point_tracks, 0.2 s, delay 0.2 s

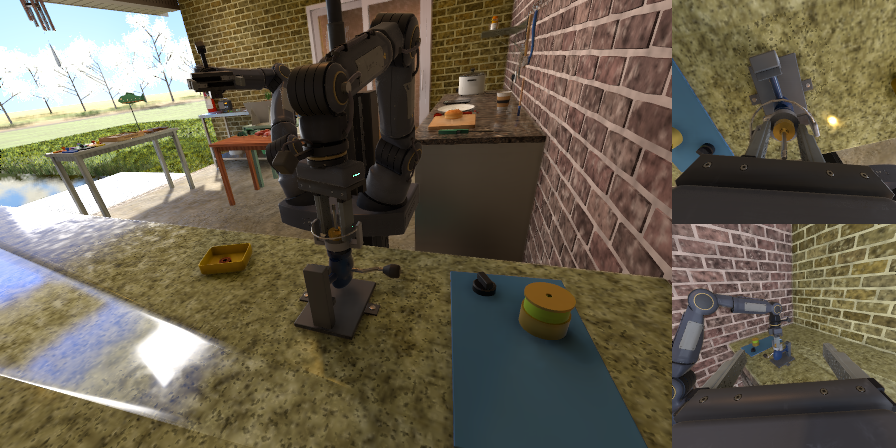R -307 -369 799, 48 42 -77, -88 26 -40, 110. L 1 10 528, 11 89 44, -73 -23 65, 38. Base. Camera 385, -11 -89 -45
0: (210.7, 79.8, 0.891)
1: (242.9, 80.7, 0.825)
2: (191.8, 84.6, 0.773)
10: (326.8, 161.0, 0.475)
11: (323.9, 224.7, 0.547)
12: (348.0, 232.7, 0.510)
base: (0.000, 0.000, 0.000)

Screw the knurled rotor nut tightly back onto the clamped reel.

0: (210.7, 79.8, 0.891)
1: (242.8, 80.7, 0.825)
2: (191.7, 84.5, 0.773)
10: (326.9, 161.1, 0.475)
11: (319.6, 232.0, 0.524)
12: (351.5, 225.1, 0.534)
